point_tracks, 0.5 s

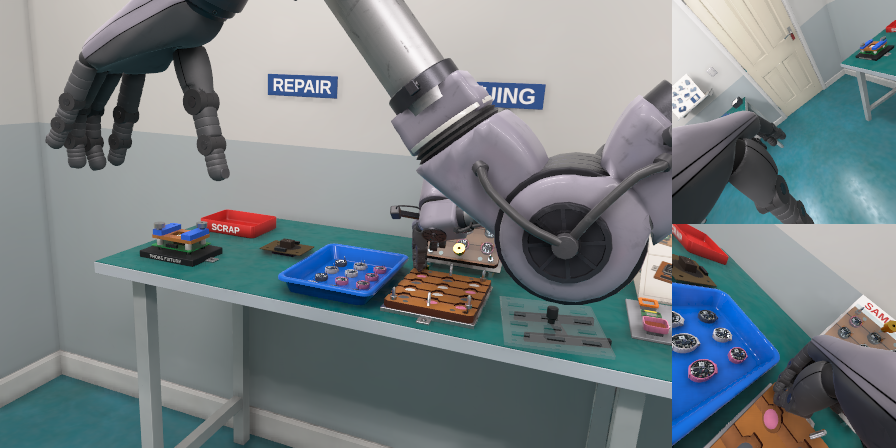R 179 85 1218, -4 93 36, 6 -36 93, 0, tips 15 41 124, 21 52 125, 5 56 126, -12 42 60, -27 39 54. L -149 -54 478, -4 97 25, 91 14 -38, 96, tips 15 12 123, 26 -105 124, 5 -106 125, -16 -106 122, -40 -102 103. Base. Camera 421, 4 -97 -25
0: (423.5, 210.2, 1.175)
1: (418.7, 264.8, 1.208)
2: (418.0, 260.9, 1.227)
3: (0.015, 0.041, 0.124)
4: (0.021, 0.052, 0.125)
5: (0.005, 0.056, 0.126)
6: (-0.012, 0.042, 0.060)
7: (-0.027, 0.039, 0.054)
10: (151.9, 6.9, 0.448)
11: (215.7, 165.0, 0.456)
12: (106.1, 152.3, 0.501)
13: (0.015, 0.012, 0.123)
14: (0.026, -0.105, 0.124)
15: (0.005, -0.106, 0.125)
16: (-0.016, -0.106, 0.122)
17: (-0.040, -0.102, 0.103)
base: (0.000, 0.000, 0.000)

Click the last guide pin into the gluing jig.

0: (423.6, 208.5, 1.175)
1: (419.3, 263.4, 1.208)
2: (418.6, 259.6, 1.226)
3: (0.015, 0.042, 0.124)
4: (0.021, 0.051, 0.125)
5: (0.005, 0.055, 0.126)
6: (-0.011, 0.042, 0.060)
10: (152.2, 6.7, 0.446)
11: (216.2, 165.3, 0.454)
12: (106.2, 152.7, 0.499)
